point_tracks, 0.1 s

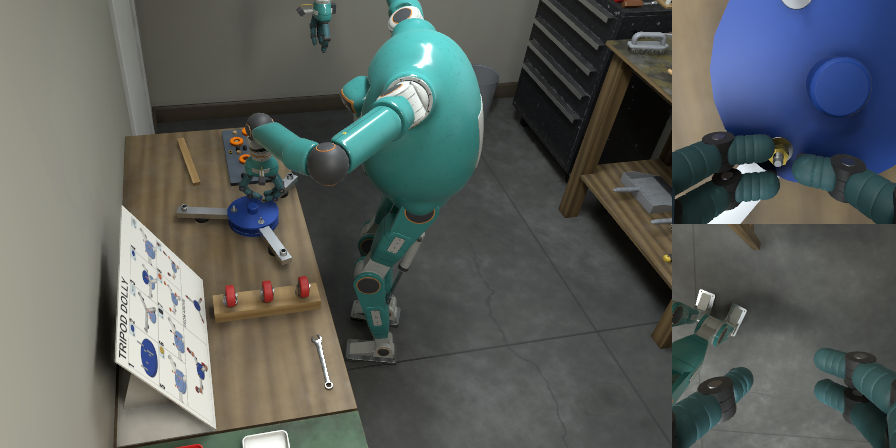R -51 -598 2163, -5 75 66, -35 -63 69, 40, tips 0 -29 145, 12 28 146, -12 28 146. L -203 -70 1810, -4 75 66, -100 0 -7, 8, tips 0 14 130, 12 -14 131, -12 -10 129. Base. Camera 1187, 5 -75 -66
0: (321.1, 7.7, 2.084)
1: (322.8, 46.7, 2.142)
2: (316.7, 38.9, 2.184)
3: (0.000, -0.029, 0.145)
4: (0.012, 0.028, 0.146)
5: (-0.012, 0.028, 0.146)
10: (260.4, 162.6, 1.731)
11: (256.7, 197.8, 1.809)
12: (266.8, 197.8, 1.811)
13: (0.000, 0.014, 0.130)
14: (0.012, -0.014, 0.131)
15: (-0.012, -0.010, 0.129)
base: (0.000, 0.000, 0.000)

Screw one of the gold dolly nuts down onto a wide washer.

0: (321.0, 7.7, 2.084)
1: (322.7, 46.7, 2.142)
2: (316.7, 38.9, 2.184)
4: (0.012, 0.027, 0.146)
10: (259.3, 162.8, 1.730)
11: (256.0, 199.4, 1.803)
12: (265.4, 196.4, 1.815)
13: (0.000, 0.013, 0.129)
15: (-0.012, -0.012, 0.130)
